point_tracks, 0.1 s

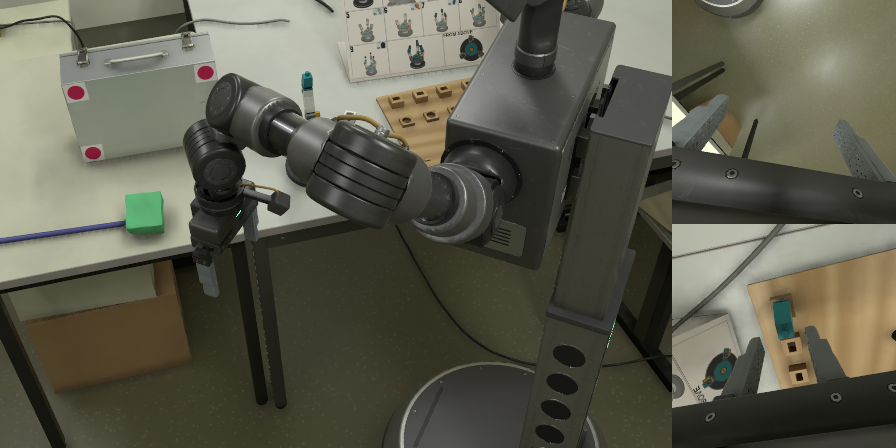R 457 -453 2359, 3 70 72, 29 68 -67, 44. L -155 53 1371, 3 70 71, -42 66 -63, 110. Base. Camera 1494, -3 -70 -71
0: (519.6, 4.8, 2.273)
1: (509.1, 38.7, 2.380)
2: (519.6, 52.5, 2.337)
10: (221.0, 200.8, 1.285)
11: (208.5, 289.7, 1.330)
12: (251.6, 229.8, 1.411)
base: (0.000, 0.000, 0.000)

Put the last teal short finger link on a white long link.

0: (518.5, 10.3, 2.285)
1: (508.4, 44.0, 2.392)
2: (518.9, 57.7, 2.349)
10: (220.9, 200.8, 1.285)
11: (208.4, 289.7, 1.330)
12: (251.5, 229.8, 1.411)
